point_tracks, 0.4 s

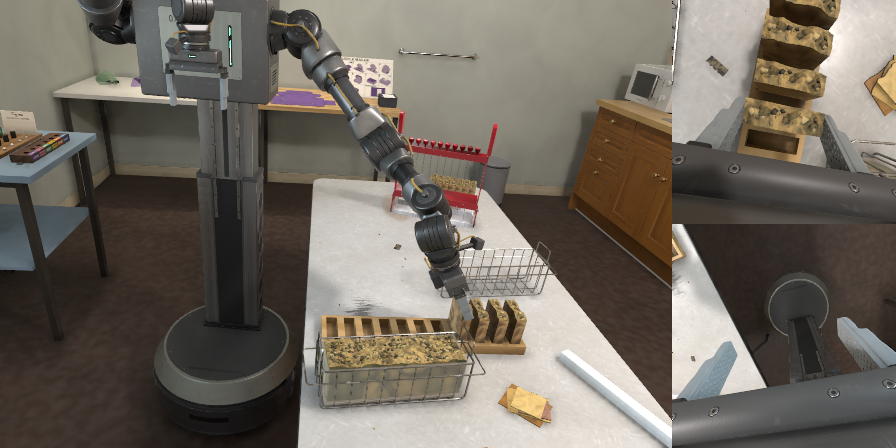R -327 -290 1108, -7 89 44, -100 -9 2, 110. L 301 190 1107, 41 81 43, 5 45 -89, 78. Base. Camera 750, 7 -89 -44
0: (194.4, 47.8, 1.055)
1: (224.7, 103.4, 1.107)
2: (170.6, 98.9, 1.109)
10: (446.0, 263.8, 1.056)
11: (467.5, 315.5, 1.064)
12: (455.6, 290.8, 1.151)
base: (0.000, 0.000, 0.000)

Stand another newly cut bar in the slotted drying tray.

0: (194.4, 47.7, 1.055)
1: (224.7, 103.4, 1.107)
2: (170.6, 98.9, 1.109)
10: (445.5, 267.8, 1.061)
11: (466.2, 317.6, 1.074)
12: (455.9, 295.8, 1.150)
